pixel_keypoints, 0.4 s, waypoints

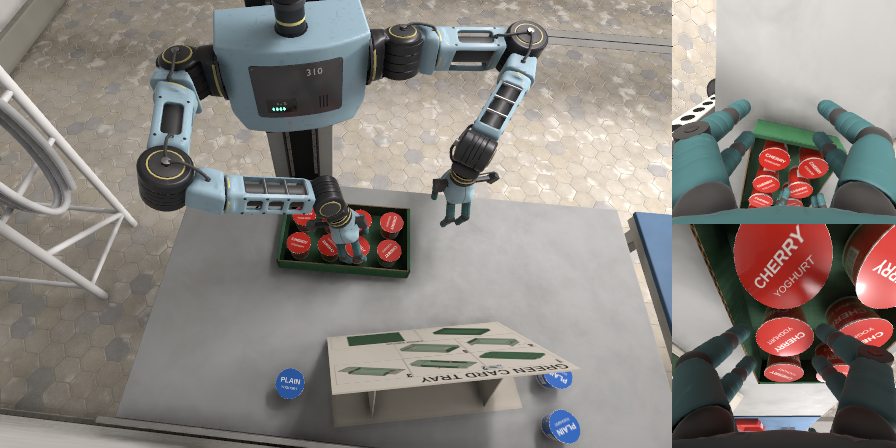R 54 52 977, 33 49 81, 10 -87 49, 62, tips 19 -40 131, 19 38 131, -19 38 131, -19 -38 131. L 276 -40 969, -1 48 88, 16 87 -48, 63, tips 19 40 131, 19 -40 131, -19 -40 131, -19 39 131. Base. Camera 1799, 1 -49 -87

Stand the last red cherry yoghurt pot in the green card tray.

R473462445490530444494475458t499490500i500512500m500512500r500488500 L622433500613498498604452502t500500500i500500500m500500500r500500500 B500500500
